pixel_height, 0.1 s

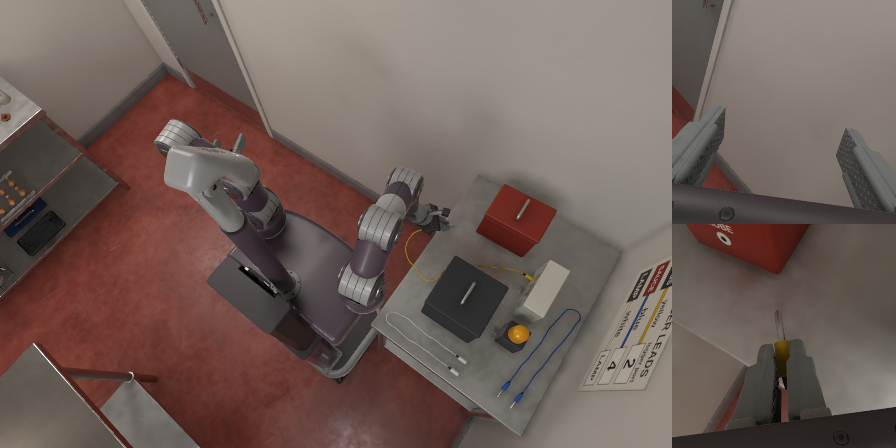R 265 1378 575, 65 76 0, 1 -1 -100, 12. L -480 1096 804, 11 26 96, 96 -28 -4, 94. Base. Camera 1451, -9 91 40, 99 10 0

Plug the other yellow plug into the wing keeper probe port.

R438235082499514499488 L228141355 B500500500
